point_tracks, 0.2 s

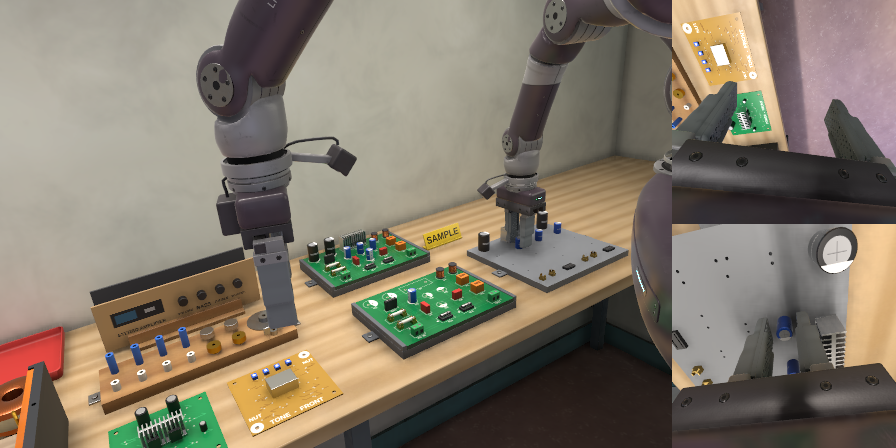R 413 33 1052, 12 92 36, -47 -27 84, 27. L -62 73 515, 12 92 36, 15 34 -93, 94. Base. Camera 482, -11 -93 -36
0: (519.5, 187.1, 1.009)
1: (526.6, 241.0, 1.032)
2: (509.8, 234.7, 1.072)
10: (260.1, 185.1, 0.472)
11: (281.1, 316.2, 0.462)
12: (277.5, 266.6, 0.568)
base: (0.000, 0.000, 0.000)

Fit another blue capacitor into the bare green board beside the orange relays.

0: (520.0, 187.2, 1.009)
1: (521.8, 239.2, 1.044)
2: (514.6, 236.5, 1.061)
10: (260.3, 184.9, 0.472)
11: (281.3, 316.1, 0.462)
12: (277.7, 266.5, 0.568)
